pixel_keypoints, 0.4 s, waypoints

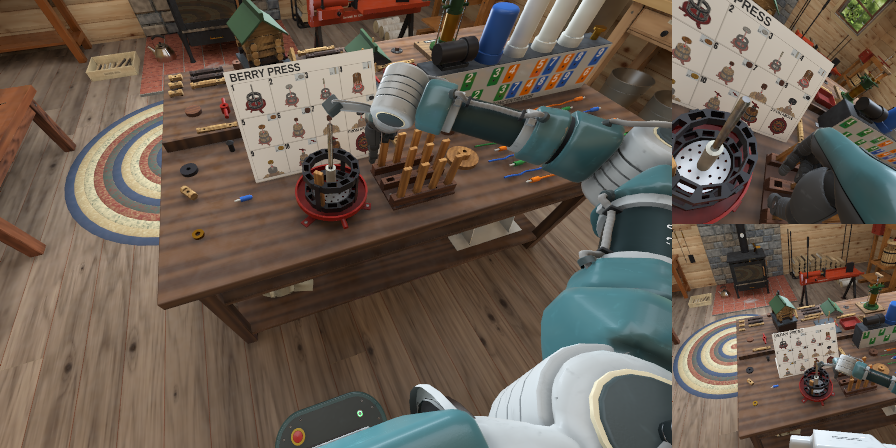R 81 -164 639, 0 57 82, 1 -82 57, 12, tips 15 28 124, 15 67 126, 7 43 74, -10 40 66, -22 39 59. Base. Camera 629, 0 -58 -82

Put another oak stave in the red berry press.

R557290676553363650546350650t500500500i500499500m500500500r500500499l501500500 B500500500
